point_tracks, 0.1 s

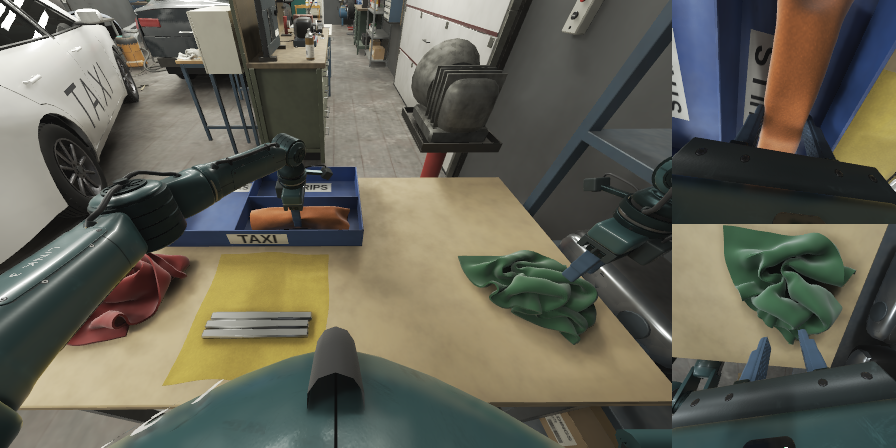R 453 84 447, 0 71 71, 94 -24 24, 40. L -106 -26 693, 0 65 76, 1 76 -65, 50. Base. Head 0 45. Camera 526, 0 -71 -71
0: (637.8, 222.6, 0.363)
1: (569.2, 273.6, 0.440)
2: (591.7, 264.2, 0.455)
10: (292.4, 180.8, 0.602)
11: (296.6, 223.1, 0.670)
12: (298.9, 205.1, 0.716)
base: (0.000, 0.000, 0.000)
head: (-0.001, 0.785)

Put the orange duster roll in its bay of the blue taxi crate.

0: (637.8, 222.8, 0.363)
1: (569.2, 273.8, 0.440)
2: (591.6, 264.4, 0.455)
10: (292.8, 184.5, 0.606)
11: (296.9, 226.0, 0.673)
12: (299.0, 209.8, 0.717)
